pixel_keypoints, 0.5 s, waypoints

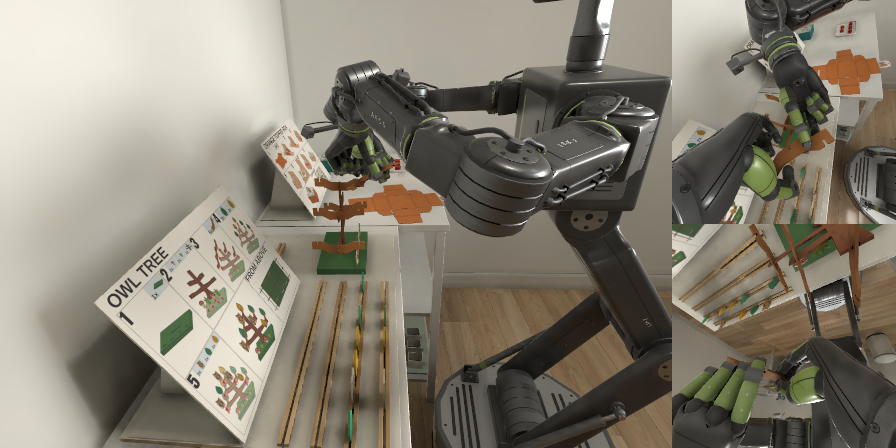R 93 -115 801, 34 38 -86, 30 82 48, 0, tips 15 40 124, 24 53 126, 6 53 125, -10 41 57, -21 40 52. L 60 -91 785, 34 83 45, 52 23 -82, 23, tips 17 -20 107, 17 -73 108, 6 -44 71, -10 -42 62, -21 -39 57. Base. Camera 554, -7 -89 -44

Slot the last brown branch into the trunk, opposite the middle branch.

R521399501542409498544425502t502517494i498491496m499492496r500500499l500501499 L515298469531391480522386475t500499500i500500500m500500502r500500503l500500502 B499500500
